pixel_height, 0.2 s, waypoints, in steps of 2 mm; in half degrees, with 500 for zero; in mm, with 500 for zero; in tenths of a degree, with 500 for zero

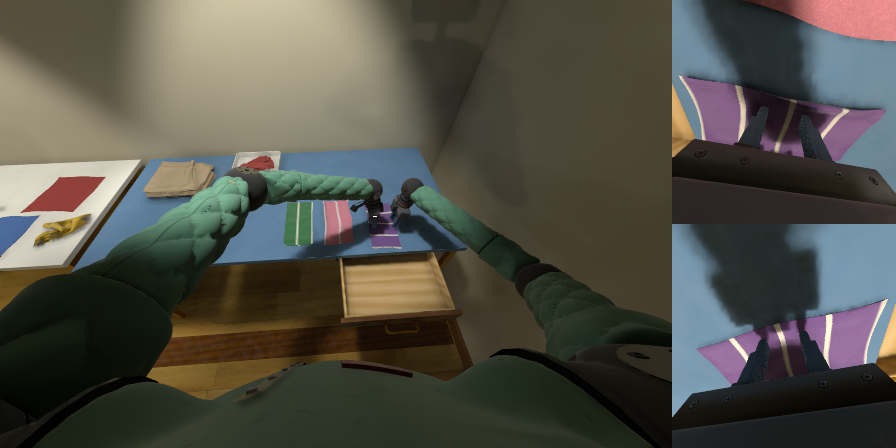R 271 838 665, -17 98 -1, 3 0 -100, 43. L 177 838 661, 17 99 0, -2 0 100, 44. Base. Camera 1668, 0 79 61, 100 0 0

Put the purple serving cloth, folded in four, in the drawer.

R393220415500500500500 L373220415500500500500 B500500500
